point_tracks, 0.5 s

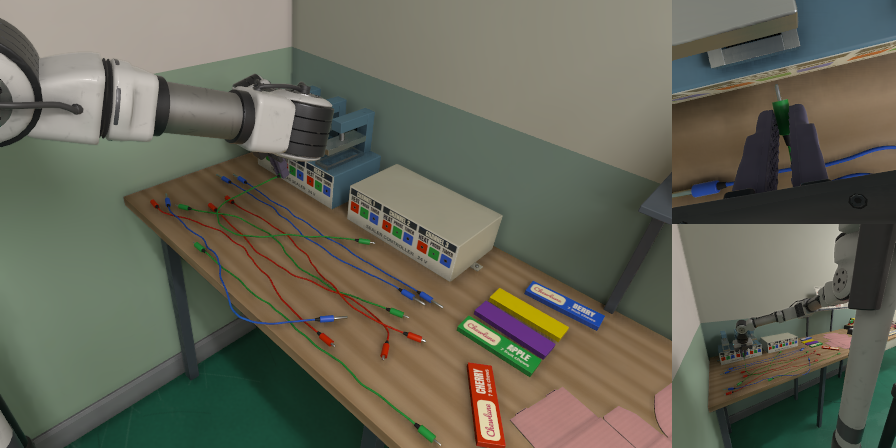R -131 -129 1161, 19 63 76, 70 45 -55, 10. Base. Camera 631, 6 -81 -58
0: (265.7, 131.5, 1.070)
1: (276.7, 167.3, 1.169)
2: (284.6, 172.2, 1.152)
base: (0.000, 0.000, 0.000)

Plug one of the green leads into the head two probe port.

0: (270.0, 130.2, 1.077)
1: (281.8, 166.7, 1.173)
2: (287.2, 170.0, 1.162)
